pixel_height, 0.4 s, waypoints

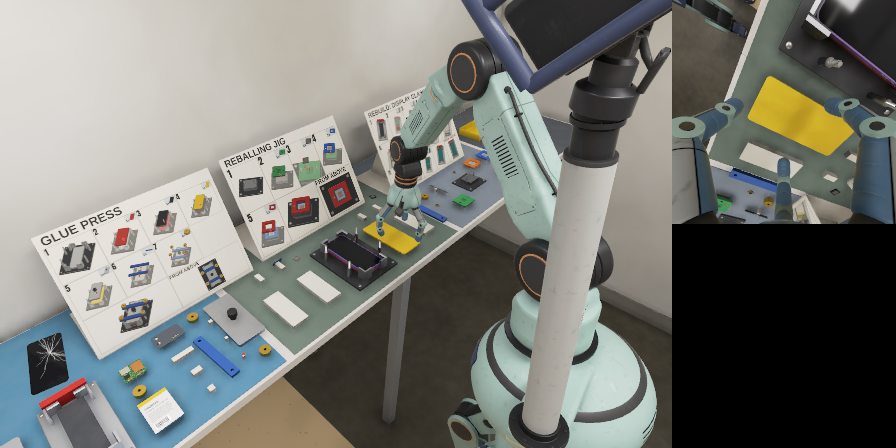R 176 776 1025, 0 100 -1, -70 0 72, 101, tips 0 -59 147, 51 29 147, -51 29 147. Base. Camera 839, -1 59 80, 100 1 0

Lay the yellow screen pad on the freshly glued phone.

R399239020501501500499t500499500i500500500m500500500 B500500500
